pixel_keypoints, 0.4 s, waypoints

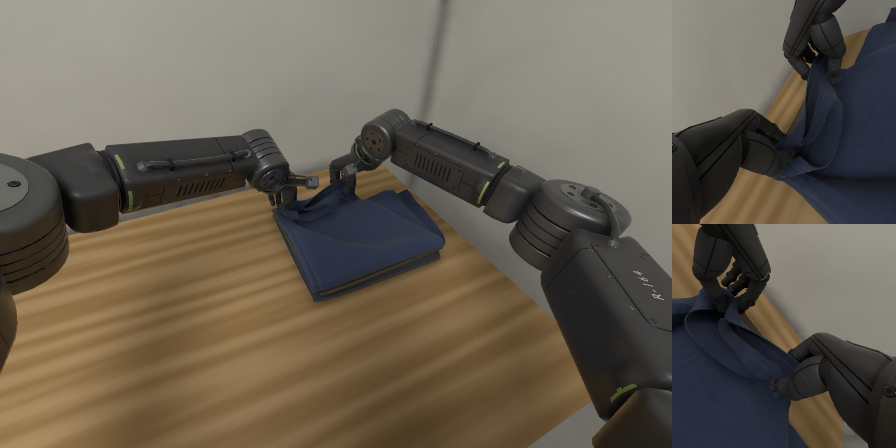R 15 -69 699, 0 74 67, -64 -52 57, 4, tips 15 32 104, 19 49 107, 5 48 107, -11 41 103, -23 41 92. L -98 -33 661, 0 74 67, -4 67 -74, 0, tips 17 -40 100, 18 -54 107, 4 -50 107, -11 -43 103, -24 -45 92. Base. Head -12 42. Camera 1283, 0 -74 -67

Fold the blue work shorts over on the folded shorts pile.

R508381502521469470492439532t497460499i498536498m499536497r500540500l499541497 L446402500449498455456455542t495548503i500468498m499468499r500460500l499464498 B500500500
